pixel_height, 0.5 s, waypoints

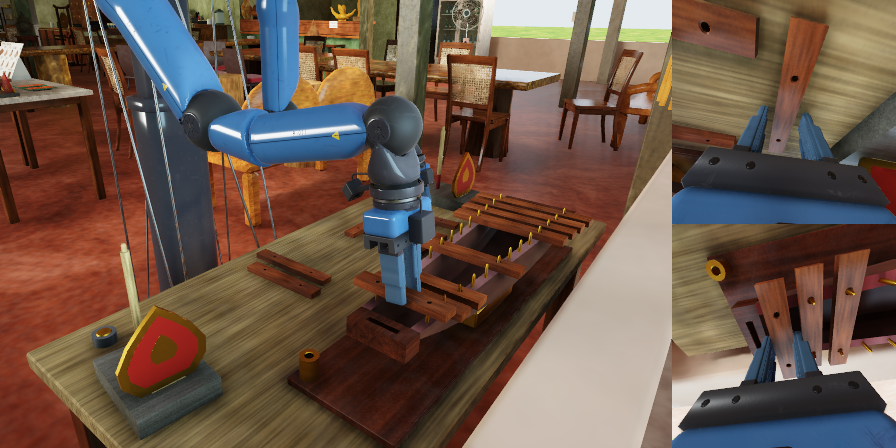R 96 348 579, 11 99 -10, 64 0 77, 27. L 234 482 1198, 24 96 -18, 59 0 80, 44. Base. Camera 503, 0 40 92, 100 -1 0

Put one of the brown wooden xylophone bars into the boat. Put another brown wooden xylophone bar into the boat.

R401300136500500500515 L421212017500500499456 B500500500
